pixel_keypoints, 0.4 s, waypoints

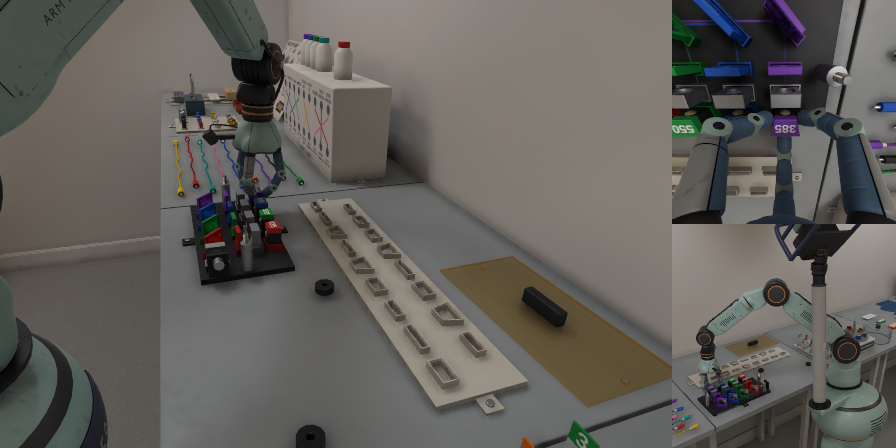R -161 -66 916, -8 91 42, 19 -40 90, 26, tips 0 -22 145, 21 13 146, -13 8 145. Base. Camera 393, 3 -90 -43

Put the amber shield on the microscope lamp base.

R424340478415440452431418504t500476501i519510500m473516501 B500500500
